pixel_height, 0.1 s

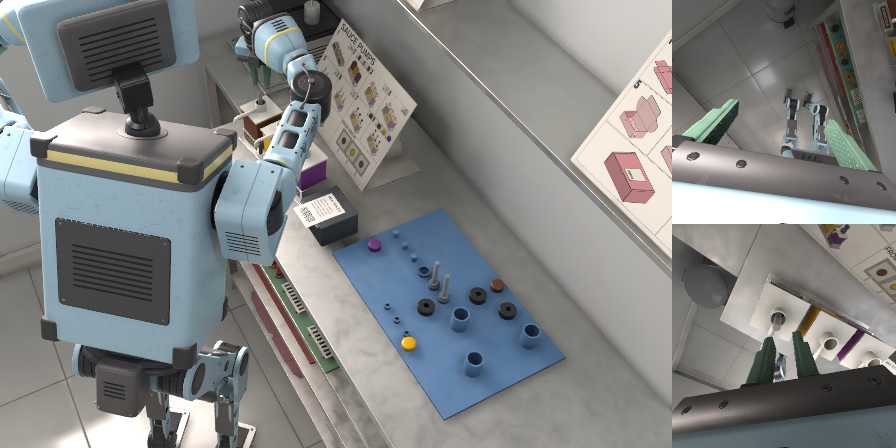R -186 1343 1657, 0 100 0, 96 0 -27, 23. L -562 1170 1469, 0 100 0, 97 0 -22, 110. Base. Camera 1578, 1 76 65, 100 -1 0

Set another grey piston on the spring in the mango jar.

R270083253500500500500 L093072408 B500500500
